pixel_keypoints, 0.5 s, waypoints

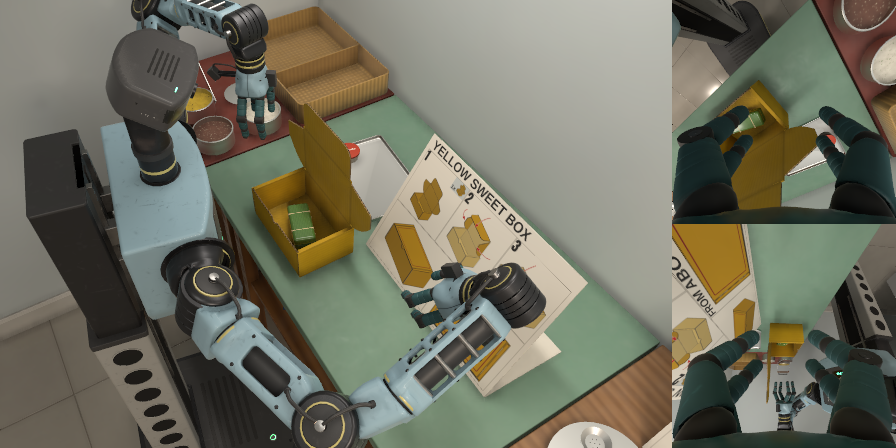R 155 120 1022, -38 10 92, -81 45 -39, 50, tips 19 -33 131, 19 33 131, -19 33 131, -19 -33 131. L -167 -226 1305, 2 67 75, 13 -74 66, 73, tips 19 44 131, 19 -45 131, -19 -45 131, -19 46 131. Base. Camera 1065, 0 -65 -76

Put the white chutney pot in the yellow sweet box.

R631604500606588501573620499t500500500i500500500m500500500r500500500 L446219571460273562440302573t500499500i500502500m500501500r500498500 B500500500
